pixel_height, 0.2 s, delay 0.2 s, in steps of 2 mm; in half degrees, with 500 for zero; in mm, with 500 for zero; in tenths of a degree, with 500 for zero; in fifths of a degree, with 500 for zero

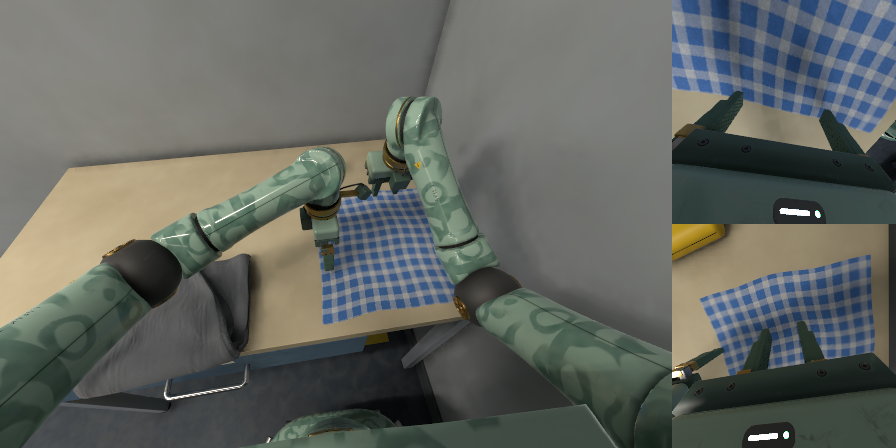R 114 415 429, -4 95 29, 99 -1 15, 37. L -24 484 326, 1 100 0, 15 0 -99, 108. Base. Head -6 52. Camera 1317, 0 78 62, 100 0 0

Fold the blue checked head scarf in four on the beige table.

R384189451 L325246409500500500500 B500500500
